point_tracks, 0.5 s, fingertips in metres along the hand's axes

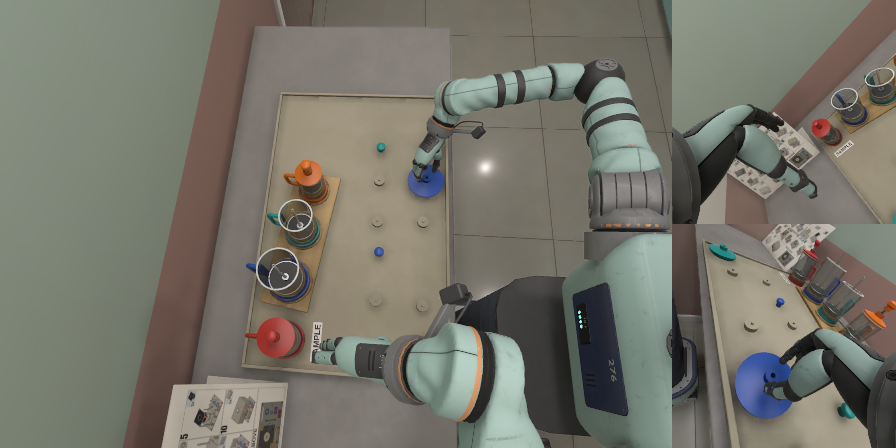R 232 -126 997, 22 50 84, -81 57 -13, 19, tips 13 17 105, 13 62 105, 5 36 62. L 33 169 515, 7 32 95, 100 4 -9, 81, tips 13 10 103, 18 -89 104, 3 -90 105. Base. Camera 1854, -7 -32 -95
0: (425.0, 141.1, 0.897)
1: (432.4, 168.8, 1.000)
2: (420.3, 177.4, 0.995)
3 thumb: (0.013, 0.017, 0.105)
4 index: (0.013, 0.062, 0.105)
5 middle: (0.005, 0.036, 0.062)
10: (358.8, 350.9, 0.402)
11: (398.7, 354.7, 0.511)
12: (321.8, 349.4, 0.520)
13 thumb: (0.013, 0.010, 0.103)
14 index: (0.018, -0.089, 0.104)
15 middle: (0.003, -0.090, 0.105)
base: (0.000, 0.000, 0.000)

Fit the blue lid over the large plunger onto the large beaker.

0: (424.1, 144.9, 0.913)
1: (430.0, 172.6, 1.016)
2: (420.4, 179.5, 1.011)
3 thumb: (0.013, 0.023, 0.104)
4 index: (0.013, 0.057, 0.105)
5 middle: (0.005, 0.037, 0.062)
10: (358.8, 350.9, 0.402)
11: (398.9, 354.6, 0.511)
12: (321.9, 349.3, 0.520)
